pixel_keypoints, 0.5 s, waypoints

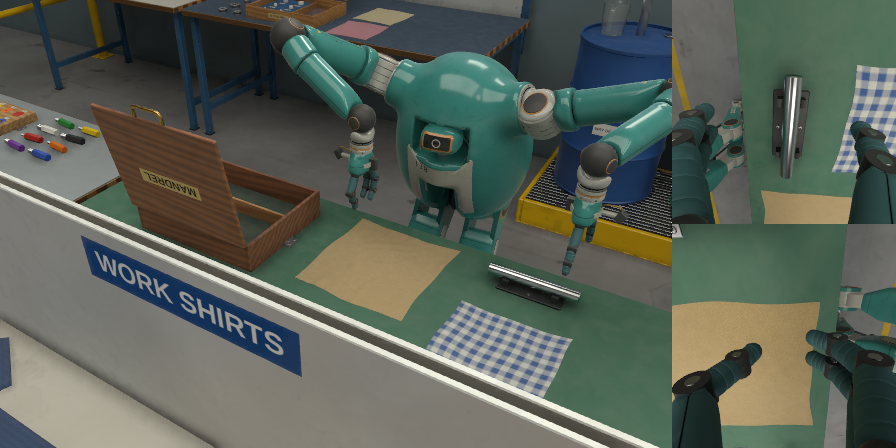R 68 -69 1697, 2 83 56, 54 -48 69, 42, tips 0 -30 145, 12 29 147, -12 29 147. L 544 62 1426, 1 83 56, -54 48 -69, 126, tips 0 75 145, 12 -74 147, -12 -74 147. Base. Camera 983, -2 -83 -56

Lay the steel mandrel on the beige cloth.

R524401500519466502529453498t500501500i500500500m500500500 L726484520709567528723531511t500482500i500522500m500522500 B500500500
